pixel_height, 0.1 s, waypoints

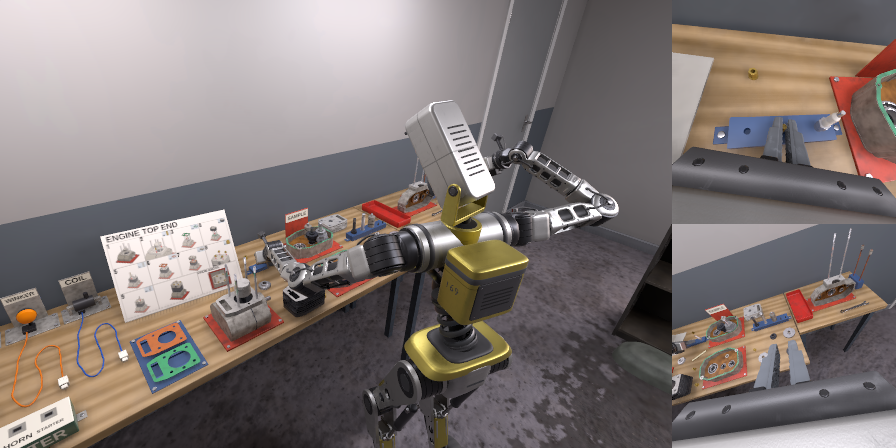R 529 445 1298, -46 57 68, 83 1 55, 14. L -266 861 1264, -31 69 65, 90 0 43, 7. Base. Camera 893, 2 47 88, 100 -4 0

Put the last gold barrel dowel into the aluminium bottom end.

R469170448500499500500 L265256050500501500494 B500500500
